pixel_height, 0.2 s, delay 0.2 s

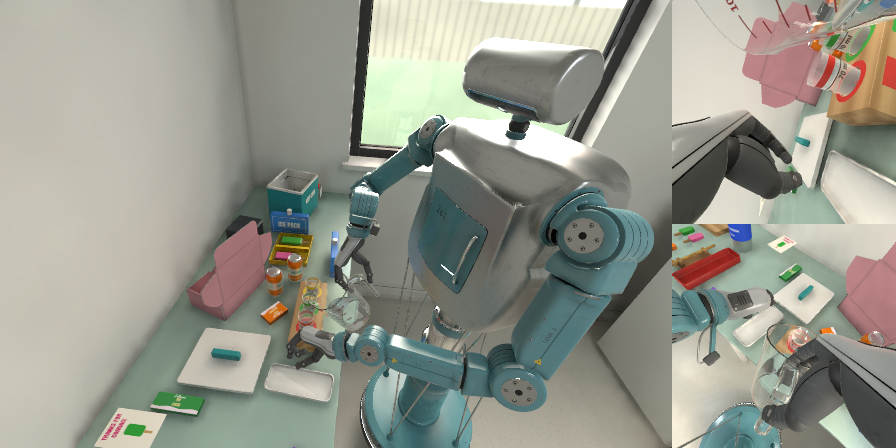R 92 617 607, 48 82 -30, -87 47 -12, 42, tips 14 20 124, 20 77 125, 4 77 125. L -72 735 450, -57 80 -18, 73 39 -56, 6, tips 15 -32 124, 16 -62 125, 6 -44 74. Base. Camera 837, 2 57 82, 100 -4 0

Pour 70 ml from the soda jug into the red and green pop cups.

R354285210503500482485t502527493i500482496m500488496 L294358101500500500501t500500500i500500500m500501500 B500500500
